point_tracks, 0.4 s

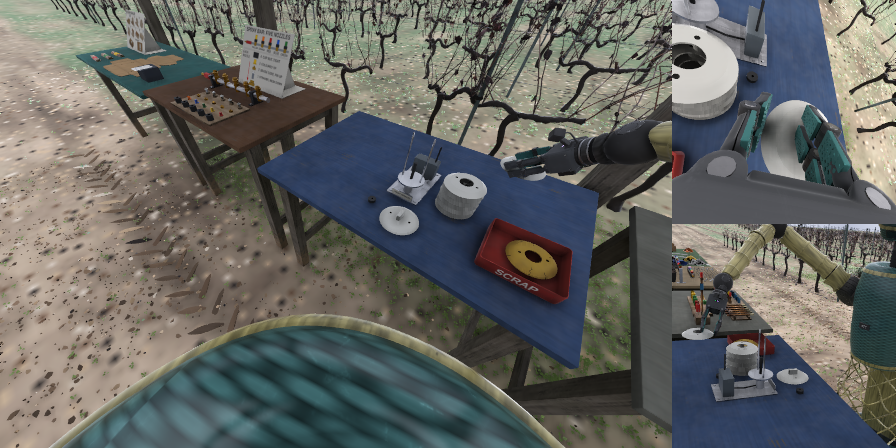R 557 -182 682, -26 -7 96, 80 -57 18, 42. Base. Camera 557, 0 -65 -76
0: (567.7, 154.4, 0.566)
1: (511.1, 168.7, 0.676)
2: (524.6, 158.0, 0.688)
base: (0.000, 0.000, 0.000)

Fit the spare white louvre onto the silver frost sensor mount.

0: (552.7, 130.4, 0.527)
1: (495.3, 149.8, 0.636)
2: (507.6, 139.3, 0.648)
